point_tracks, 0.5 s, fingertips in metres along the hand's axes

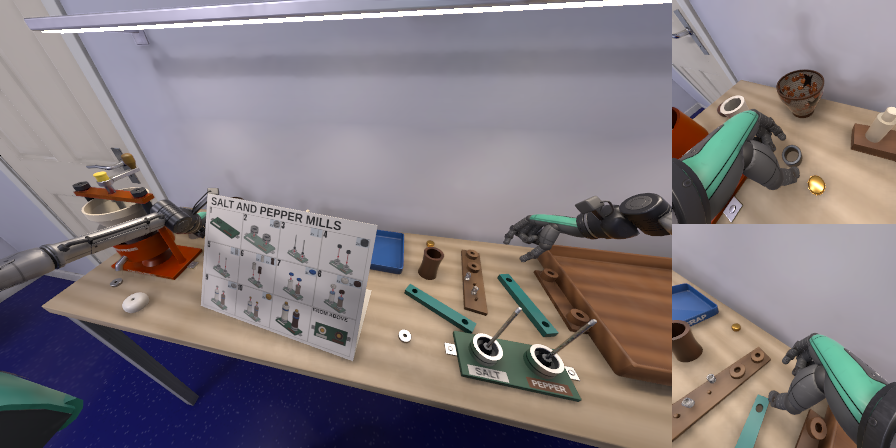R 470 64 584, -36 75 55, -4 -60 80, 31, tips 15 15 124, 15 79 125, 6 43 74, -10 40 66, -22 39 59. L -371 36 733, 32 58 75, 61 47 -63, 31, tips 15 -15 125, 15 -78 125, 6 -44 74, -10 -40 66, -21 -39 60. Base. Camera 503, -2 -79 -61
0: (557.0, 211.4, 0.518)
1: (522.3, 254.4, 0.564)
2: (509.0, 240.9, 0.604)
3 thumb: (0.015, 0.015, 0.124)
4 index: (0.015, 0.079, 0.125)
5 middle: (0.006, 0.043, 0.074)
6 ring: (-0.010, 0.040, 0.066)
7 little: (-0.022, 0.039, 0.059)
10: (192.3, 211.3, 0.643)
11: (223.9, 238.0, 0.717)
12: (219.3, 230.3, 0.749)
13 thumb: (0.015, -0.015, 0.125)
14 index: (0.015, -0.078, 0.125)
15 middle: (0.006, -0.044, 0.074)
16 ring: (-0.010, -0.040, 0.066)
17 little: (-0.021, -0.039, 0.060)
base: (0.000, 0.000, 0.000)

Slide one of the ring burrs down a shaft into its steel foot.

0: (556.9, 211.5, 0.518)
1: (522.2, 254.4, 0.564)
2: (508.9, 241.0, 0.605)
7 little: (-0.021, 0.039, 0.059)
10: (195.8, 215.0, 0.653)
11: (226.6, 240.9, 0.727)
12: (222.0, 233.2, 0.759)
13 thumb: (0.015, -0.017, 0.125)
14 index: (0.015, -0.076, 0.126)
16 ring: (-0.010, -0.040, 0.067)
